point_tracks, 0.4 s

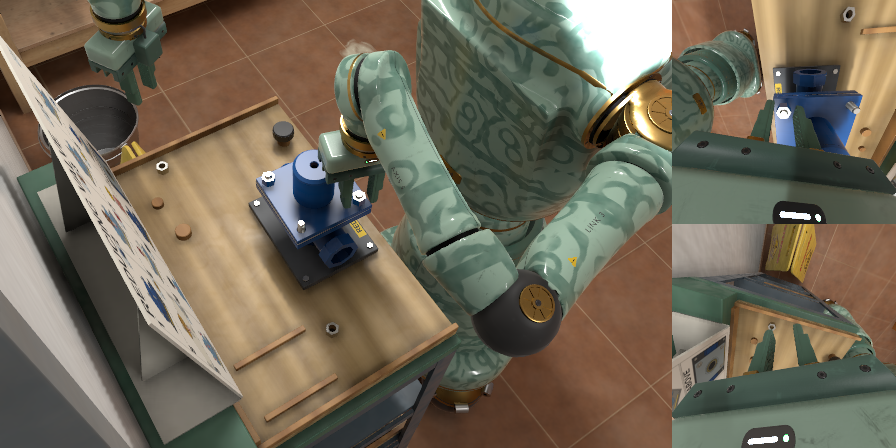R -287 -200 1001, -4 52 85, 45 -75 48, 27. L 32 -40 937, -5 54 84, -96 21 -19, 27. Base. Camera 898, 4 -53 -84
0: (121.9, 24.0, 0.899)
1: (130.8, 97.5, 0.990)
2: (149.5, 76.8, 1.013)
10: (365.9, 137.8, 0.836)
11: (341.8, 197.6, 0.932)
12: (374.6, 190.7, 0.941)
base: (0.000, 0.000, 0.000)

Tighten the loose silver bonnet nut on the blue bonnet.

0: (121.9, 24.1, 0.899)
1: (130.8, 97.5, 0.990)
2: (149.4, 76.9, 1.013)
10: (366.0, 138.4, 0.835)
11: (352.0, 207.4, 0.924)
12: (364.3, 181.5, 0.948)
base: (0.000, 0.000, 0.001)
